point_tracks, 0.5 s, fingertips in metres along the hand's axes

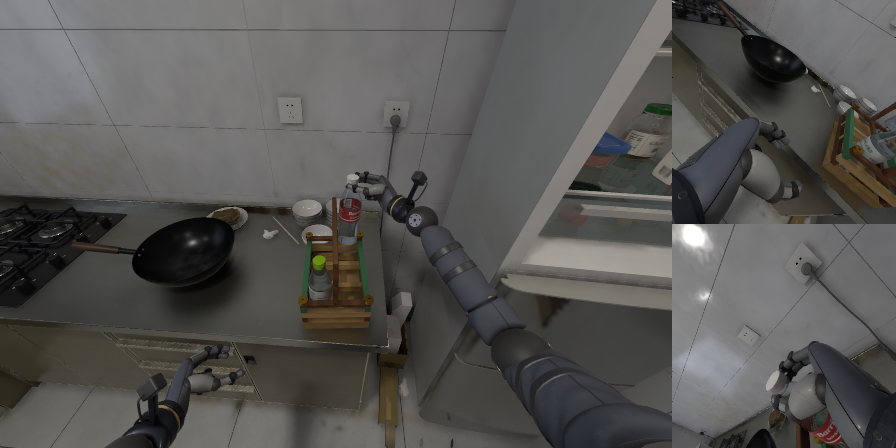R 46 -115 720, -96 -18 23, 29 -60 75, 21, tips 15 27 124, 24 64 125, 6 63 125, -10 43 56, -22 42 51. L -230 302 561, 67 6 74, 71 26 -66, 57, tips 15 -11 125, 24 -82 126, 6 -83 126, -10 -40 66, -22 -39 59. Base. Head -13 39. Camera 720, 0 -78 -63
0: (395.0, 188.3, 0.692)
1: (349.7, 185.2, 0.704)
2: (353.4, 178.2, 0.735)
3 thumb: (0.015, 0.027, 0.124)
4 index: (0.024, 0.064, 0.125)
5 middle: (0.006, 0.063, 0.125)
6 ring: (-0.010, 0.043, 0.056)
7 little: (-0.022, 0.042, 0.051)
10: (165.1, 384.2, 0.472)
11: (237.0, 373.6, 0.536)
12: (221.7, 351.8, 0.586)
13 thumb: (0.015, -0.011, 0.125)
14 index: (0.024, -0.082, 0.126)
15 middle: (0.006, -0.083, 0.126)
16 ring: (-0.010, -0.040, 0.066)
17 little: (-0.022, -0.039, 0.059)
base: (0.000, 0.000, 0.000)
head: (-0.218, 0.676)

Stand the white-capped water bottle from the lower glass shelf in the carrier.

0: (396.6, 193.4, 0.699)
1: (352.4, 188.9, 0.716)
2: (354.6, 184.3, 0.736)
3 thumb: (0.019, 0.048, 0.117)
4 index: (0.022, 0.053, 0.122)
5 middle: (0.006, 0.054, 0.121)
7 little: (-0.021, 0.041, 0.051)
10: (165.0, 384.4, 0.471)
11: (237.0, 373.8, 0.535)
12: (221.6, 351.9, 0.586)
13 thumb: (0.015, -0.010, 0.125)
14 index: (0.024, -0.083, 0.126)
17 little: (-0.021, -0.039, 0.059)
head: (-0.217, 0.675)
